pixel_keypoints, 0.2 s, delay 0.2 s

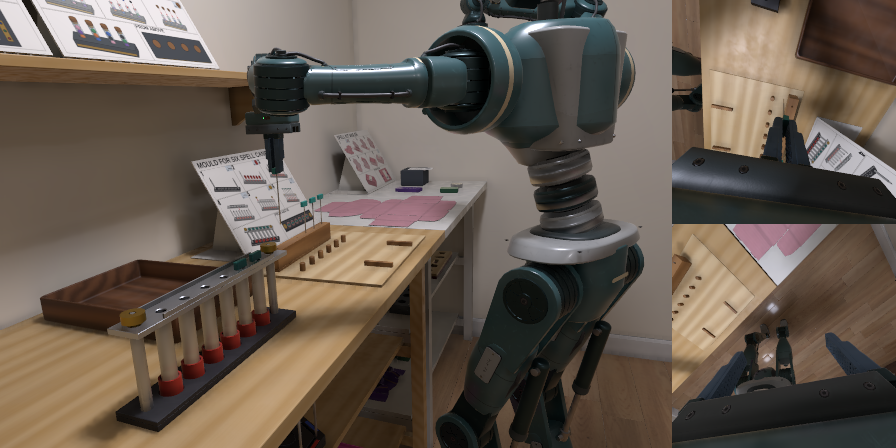R 375 -381 1347, 5 97 23, 80 -18 58, 110. L -133 -127 1096, 5 97 23, -92 -5 39, 7. Base. Camera 377, -5 -97 -23

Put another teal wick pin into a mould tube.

R636221500 L421313406422404407431404409 B500500500
